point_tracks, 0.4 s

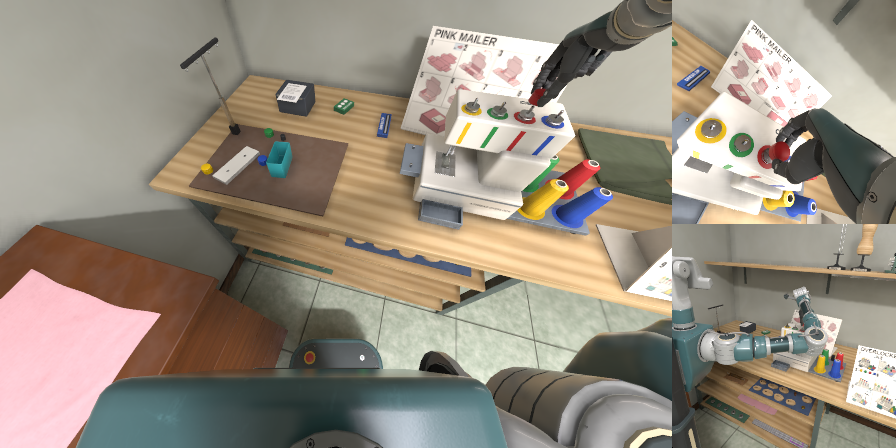R 408 -257 441, 1 51 86, 36 -81 47, 24, tips 14 27 124, 24 66 125, 6 66 125, -11 43 56, -22 42 51. Base. Head 0 59. Camera 544, 0 -52 -86
0: (605.3, 11.6, 0.337)
1: (543.3, 98.2, 0.431)
2: (541.5, 86.4, 0.451)
3: (0.014, 0.027, 0.124)
4: (0.024, 0.066, 0.125)
5: (0.006, 0.066, 0.125)
6: (-0.011, 0.043, 0.056)
7: (-0.022, 0.042, 0.051)
base: (0.000, 0.000, 0.000)
head: (-0.001, 1.027)

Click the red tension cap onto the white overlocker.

0: (597.3, 21.6, 0.348)
1: (538.1, 102.0, 0.444)
2: (537.1, 94.2, 0.458)
3: (0.016, 0.040, 0.121)
4: (0.023, 0.059, 0.123)
5: (0.006, 0.060, 0.123)
6: (-0.011, 0.043, 0.055)
